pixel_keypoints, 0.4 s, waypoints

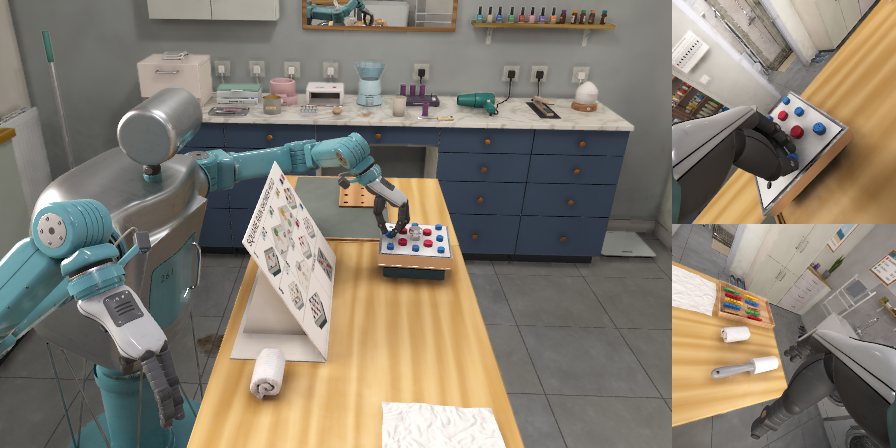R -235 208 741, -1 90 44, 71 32 -63, 96, tips 15 -12 123, 21 106 124, 4 106 125. L 135 15 1476, -1 90 44, -98 -10 19, 8, tips 15 -35 124, 24 -57 126, 6 -58 125. Base. Camera 1588, 1 -90 -44

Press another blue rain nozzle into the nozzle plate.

R301626500 L557444501550509501558510502t500497500i500500500m500501500 B500500500
